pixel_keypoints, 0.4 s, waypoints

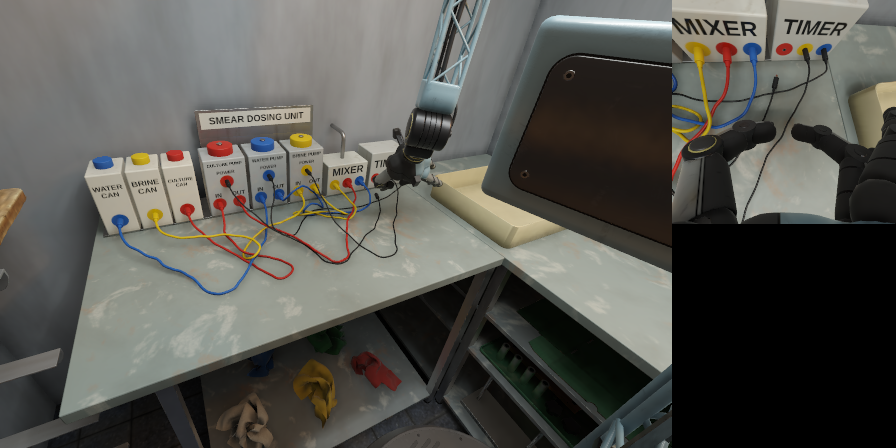R 182 -119 946, -7 31 95, 96 -22 14, 18, tips 0 -22 158, 30 124 157, 0 19 160, -30 125 157. Camera 1332, 7 -82 -56

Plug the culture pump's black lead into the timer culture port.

R554428540539473511553472510t500500500i500500500m500500500r500500500
